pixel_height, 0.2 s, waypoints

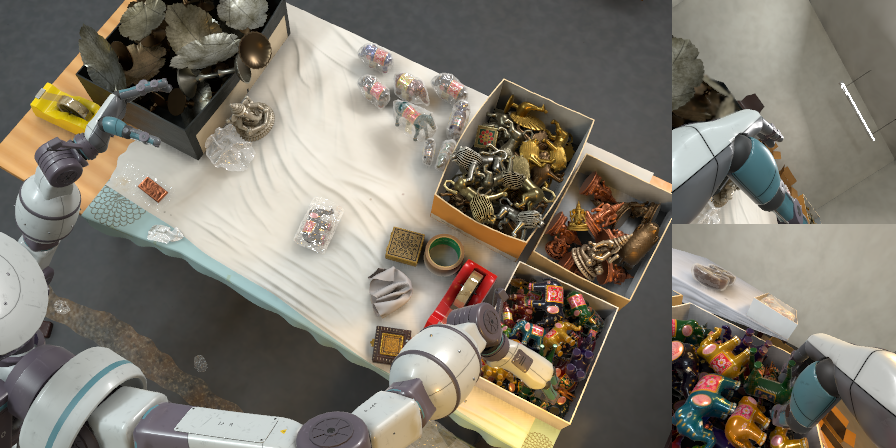R 366 1595 294, 20 98 -10, 78 -22 -59, 37, tips 21 28 153, 30 85 154, 6 86 154. L -457 1368 855, 100 -5 -5, -4 6 -100, 119, tips 21 13 152, 30 -130 154, 6 -130 154. Camera 1680, -4 92 39, 100 4 0

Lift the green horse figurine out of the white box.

R531379083500500501494t500503500i500496500m500496500 L157112312
